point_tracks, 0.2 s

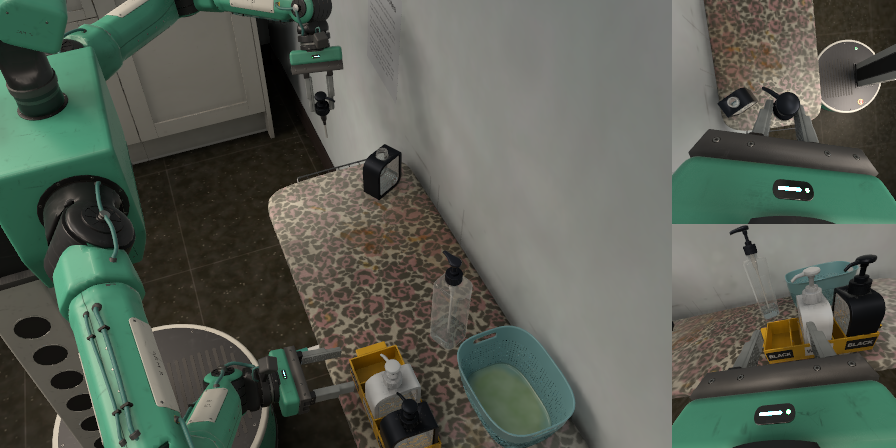R 9 262 1205, 94 -13 30, 31 69 -66, 64. L -31 -263 1480, 11 94 32, -99 11 3, 31. Base. Camera 1882, -6 -69 -72
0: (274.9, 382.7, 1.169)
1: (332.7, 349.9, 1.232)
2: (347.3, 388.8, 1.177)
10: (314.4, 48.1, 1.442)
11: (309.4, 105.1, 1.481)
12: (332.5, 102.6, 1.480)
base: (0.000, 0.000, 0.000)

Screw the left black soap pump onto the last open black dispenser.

0: (270.6, 353.3, 1.201)
1: (325.9, 320.6, 1.268)
2: (341.8, 360.4, 1.208)
10: (309.4, 36.7, 1.449)
11: (308.8, 94.0, 1.464)
12: (327.6, 91.1, 1.467)
base: (0.000, 0.000, -0.001)
